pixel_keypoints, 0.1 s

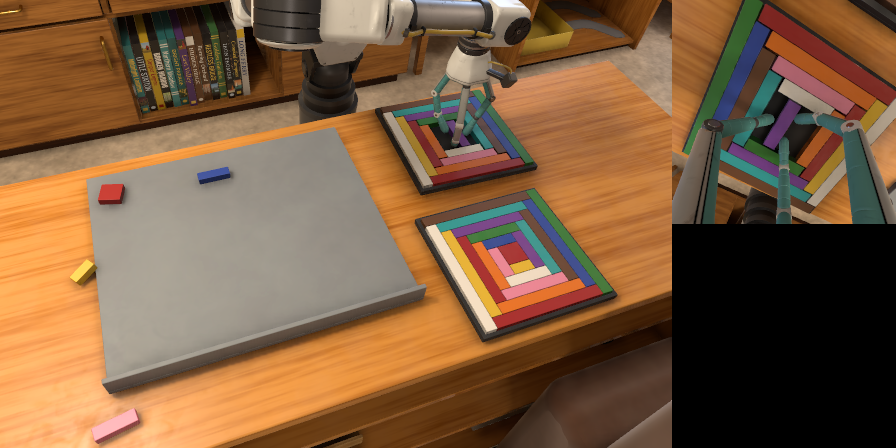R 249 -189 1134, 1 63 78, -95 25 -19, 35, tips 0 -23 200, 21 12 200, -21 12 200. Base. Camera 776, 4 -63 -78

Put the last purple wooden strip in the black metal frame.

R619295494629356493607367500t500500501i499499500m500500500 B500500500
